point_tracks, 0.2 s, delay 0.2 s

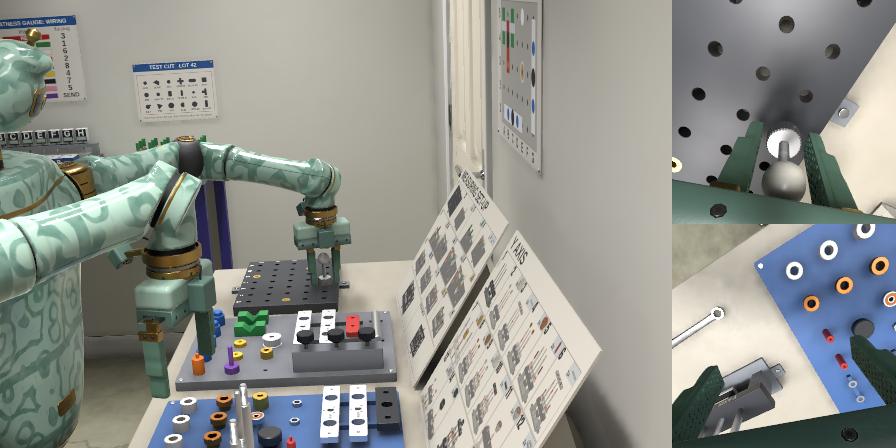R -185 173 1030, 5 96 27, 30 -28 91, 110. L -23 112 1757, 6 96 27, 97 -12 21, 37. Base. Camera 599, -6 -96 -27
0: (173.1, 271.4, 0.998)
1: (157.1, 388.3, 0.971)
2: (207.0, 342.6, 1.090)
10: (320.3, 221.3, 1.725)
11: (337.1, 274.9, 1.763)
12: (310.7, 278.5, 1.751)
base: (0.000, 0.000, 0.000)

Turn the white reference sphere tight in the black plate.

0: (173.0, 271.4, 0.998)
1: (157.1, 388.4, 0.971)
2: (207.0, 342.7, 1.090)
10: (320.1, 220.9, 1.725)
11: (329.7, 271.9, 1.782)
12: (318.0, 280.7, 1.733)
